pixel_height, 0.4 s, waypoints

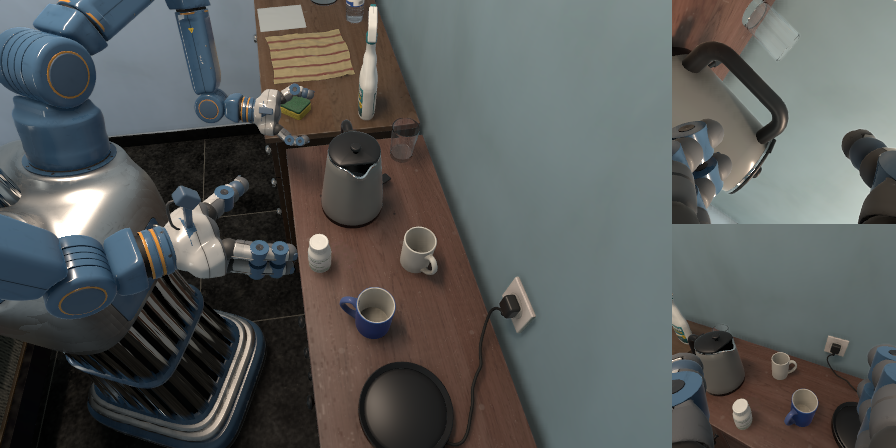R -106 487 338, 84 23 50, 51 0 -86, 115, tips 0 -72 116, 15 70 117, -15 70 117. L -77 727 814, 99 10 -7, 12 -69 72, 85, tips 0 54 116, 15 -53 118, -15 -53 118. Camera 899, 0 82 57, 100 0 0

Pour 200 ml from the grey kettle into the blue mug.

R255221412 L311124146447479496500t500500500i500500499m500500499
